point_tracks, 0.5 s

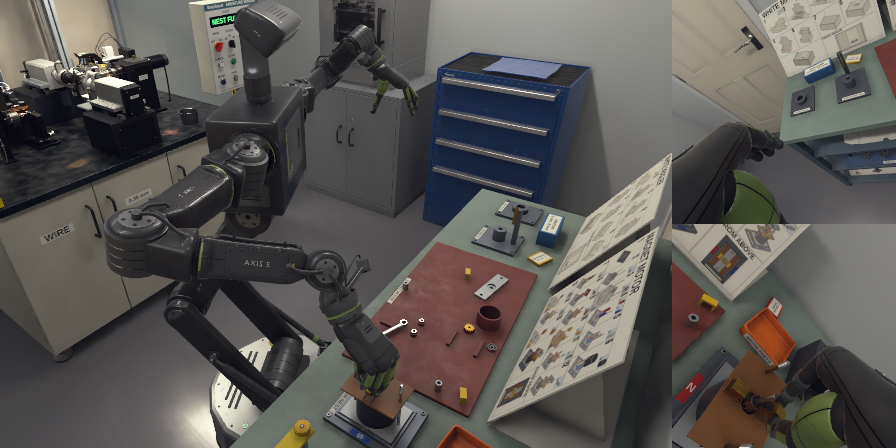R 59 277 804, -8 91 41, 83 29 -48, 1, tips 16 35 124, 16 58 126, 6 44 64, -10 42 57, -22 41 52. L 171 -338 1412, 1 85 53, -99 -7 13, 96, tips 15 12 123, 21 -106 124, 4 -106 125, -13 -107 122, -28 -104 102. Base. Camera 775, -1 -85 -53
0: (378.3, 328.1, 0.756)
1: (364.3, 383.0, 0.810)
2: (375.1, 388.8, 0.799)
3: (0.016, 0.035, 0.124)
4: (0.016, 0.058, 0.126)
5: (0.006, 0.044, 0.064)
6: (-0.010, 0.042, 0.057)
7: (-0.022, 0.041, 0.052)
10: (394.5, 68.9, 1.348)
11: (372.8, 109.1, 1.420)
12: (411.8, 110.6, 1.405)
13: (0.015, 0.012, 0.123)
14: (0.021, -0.106, 0.124)
15: (0.004, -0.106, 0.125)
16: (-0.013, -0.107, 0.122)
17: (-0.028, -0.104, 0.102)
base: (0.000, 0.000, 0.000)

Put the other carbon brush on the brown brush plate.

0: (383.8, 324.4, 0.775)
1: (364.5, 384.5, 0.811)
2: (374.7, 389.8, 0.801)
3: (0.017, 0.041, 0.123)
4: (0.017, 0.052, 0.124)
5: (0.006, 0.044, 0.066)
6: (-0.010, 0.042, 0.059)
7: (-0.021, 0.040, 0.054)
